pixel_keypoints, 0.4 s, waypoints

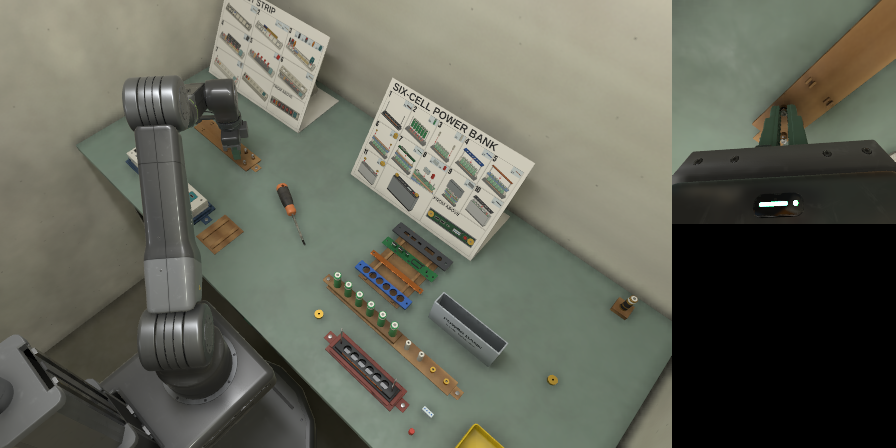R -290 -207 1439, 0 55 84, -10 -83 54, 8. Base. Camera 1944, 1 -54 -84

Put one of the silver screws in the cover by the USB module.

R392342485399390488399382484 B500500500
